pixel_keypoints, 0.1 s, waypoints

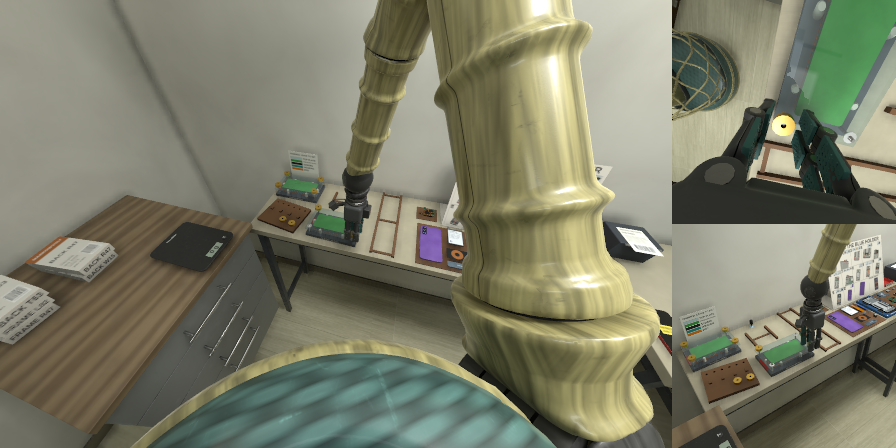R 63 29 799, 1 70 72, 33 -68 66, 35. Base. Head -19 46. Camera 664, 0 -69 -72

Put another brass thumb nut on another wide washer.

R516465481512513481516497483 B500500500 E501500
